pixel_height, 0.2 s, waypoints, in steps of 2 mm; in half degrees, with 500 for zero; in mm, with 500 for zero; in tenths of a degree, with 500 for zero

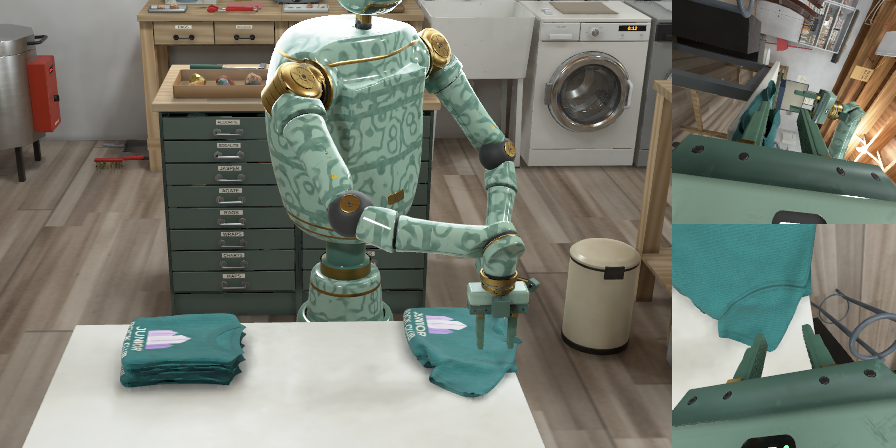R 316 933 1650, 2 100 2, 100 -2 2, 48. L 389 984 1901, 2 3 -100, 0 -100 -3, 38. Base. Camera 1803, 0 38 92, 100 -1 0

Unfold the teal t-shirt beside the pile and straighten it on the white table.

R494350424499500502500 L506304409 B500500500
